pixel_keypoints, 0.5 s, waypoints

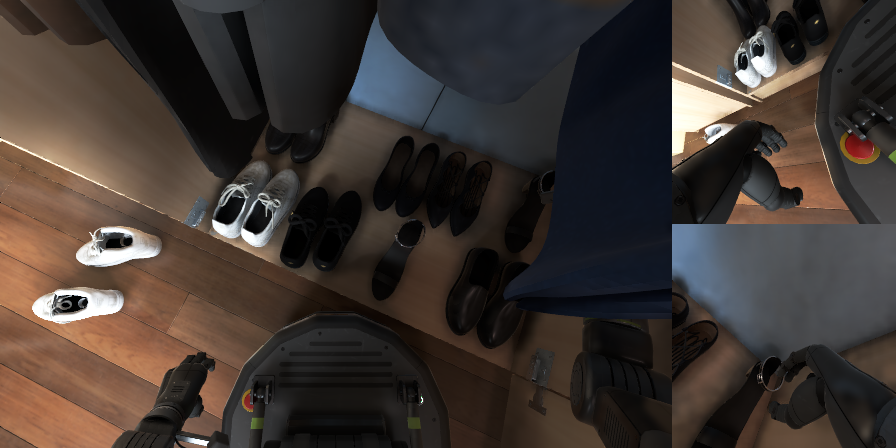R 566 -70 731, 19 21 96, 36 -92 13, 37, tips 15 21 125, 24 73 126, 6 73 125, -10 40 66, -22 39 59. L -288 356 634, -12 54 83, -1 84 -54, 63, tips 15 -8 124, 21 -86 125, 4 -86 125, -13 -86 122, -27 -88 110. Base. Head 0 46. Camera 869, 0 -23 -97

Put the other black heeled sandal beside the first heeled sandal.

R746428569716464560721440558t500500500i500500500m499500500r500500500l500500500 L351735500363778497373708503t500500500i500500500m500501500l499498499 B500500500
